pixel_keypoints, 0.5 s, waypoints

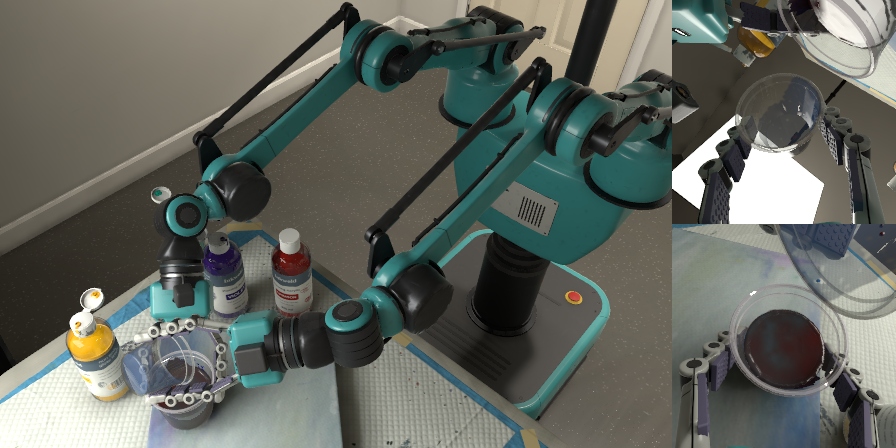R -218 245 895, 4 100 -8, -100 4 -5, 83. L -228 180 790, -98 18 11, 19 97 13, 67. Camera 1644, 0 -71 -71

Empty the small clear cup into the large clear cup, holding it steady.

R347627500383749500315754501 L404694490331761513302693475
